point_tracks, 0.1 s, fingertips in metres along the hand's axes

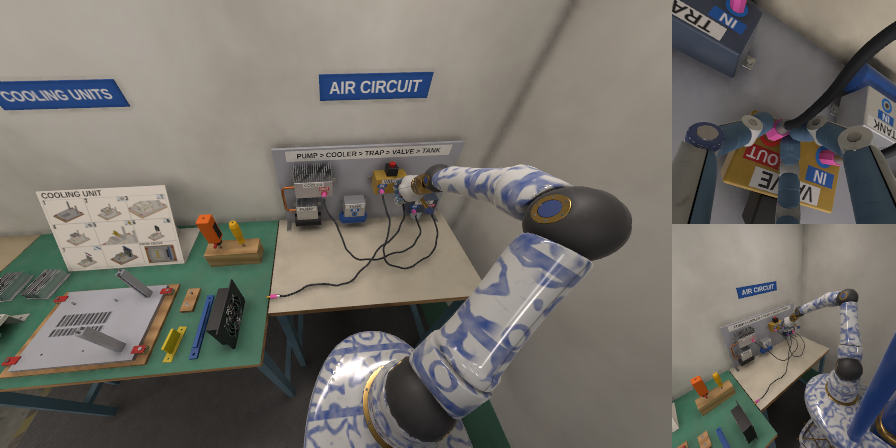R 240 -115 840, -12 2 99, -99 7 -12, 13, tips 0 -19 147, 9 9 144, -6 10 144. Base. Camera 736, 0 -69 -72
0: (414.0, 186.5, 0.720)
1: (403.2, 192.1, 0.842)
2: (394.8, 192.6, 0.838)
3 thumb: (0.000, -0.019, 0.147)
4 index: (0.009, 0.009, 0.144)
5 middle: (-0.006, 0.010, 0.144)
base: (0.000, 0.000, 0.000)

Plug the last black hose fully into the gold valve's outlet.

0: (413.7, 193.4, 0.722)
1: (404.3, 192.6, 0.842)
2: (393.1, 193.3, 0.837)
3 thumb: (0.000, -0.025, 0.146)
4 index: (0.018, 0.012, 0.145)
5 middle: (-0.016, 0.013, 0.145)
